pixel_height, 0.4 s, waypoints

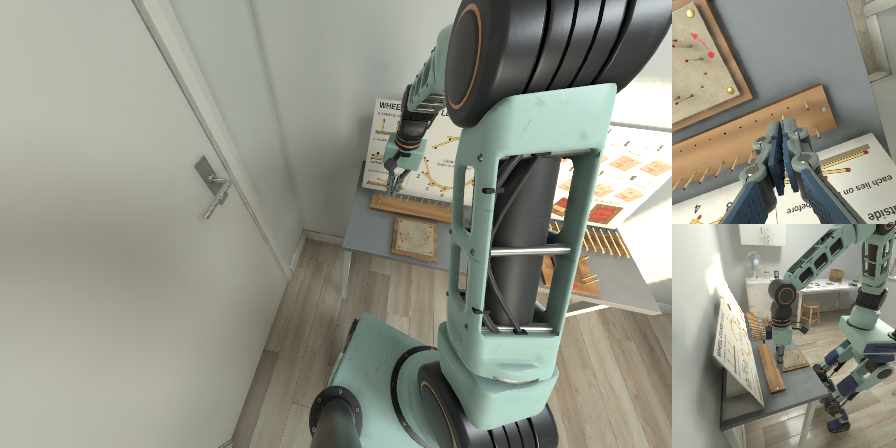R 180 541 479, 1 100 1, -93 0 36, 1. Camera 649, 0 84 54, 100 0 0

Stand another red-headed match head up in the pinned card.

R410201121499575500499
